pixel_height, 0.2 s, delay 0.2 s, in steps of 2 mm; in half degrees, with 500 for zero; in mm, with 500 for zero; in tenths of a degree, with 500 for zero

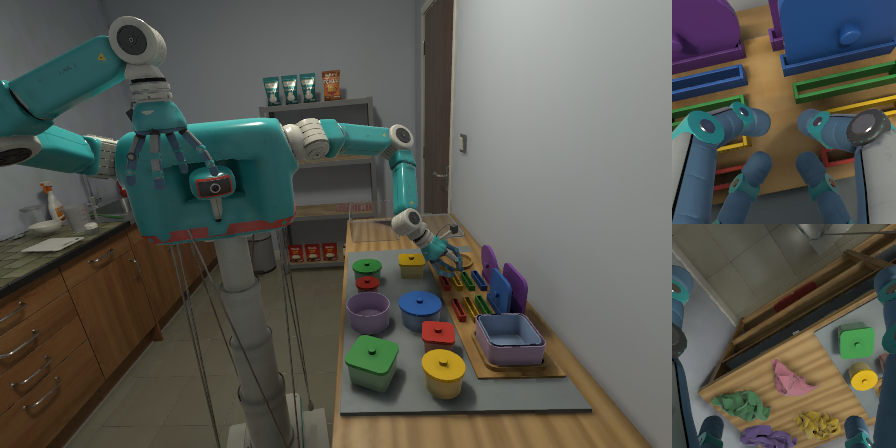R -308 99 607, 0 100 0, 99 0 15, 126, tips 0 -73 123, 72 0 123, 0 72 123, -72 0 123. L 326 514 927, 68 73 -11, 31 -41 -85, 27, tips 0 20 123, 20 0 123, 0 -20 123, -20 0 123. Base. Camera 1485, -3 34 94, 100 9 0

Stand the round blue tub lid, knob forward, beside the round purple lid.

R172174693t500500500m500500500 L442273486509508533499t500500500i500500500m500501500r501500500
